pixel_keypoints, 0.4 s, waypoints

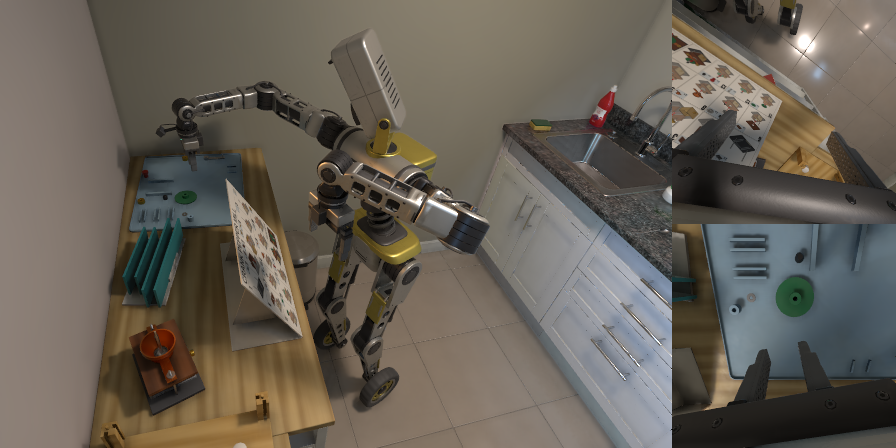R -507 -212 1508, -8 75 66, -42 -63 66, 35. L -20 39 1024, -8 75 66, 61 56 -56, 110. Base. Camera 1047, 8 -75 -66

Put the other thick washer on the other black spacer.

R342429515351475519344466510 L495464500 B500500500
